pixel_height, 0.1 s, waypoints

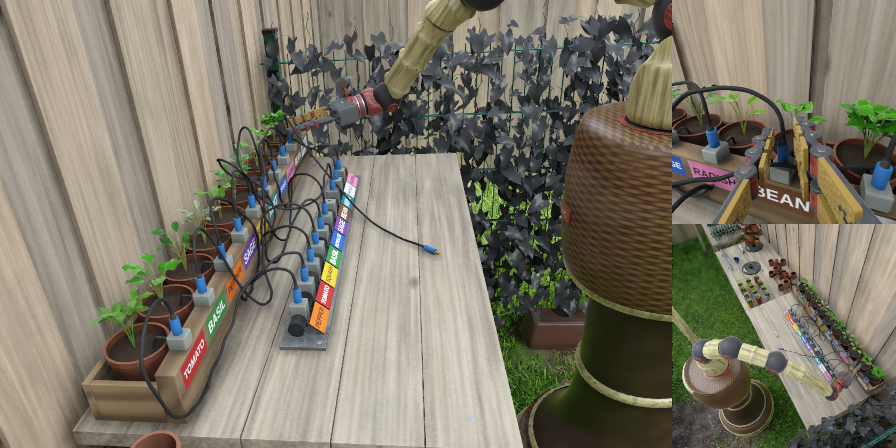R -150 428 1440, -96 19 -21, -22 -3 97, 22. Base. Camera 579, -3 45 89, 100 7 0

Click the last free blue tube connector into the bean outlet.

R297124158499500500500 B500500500
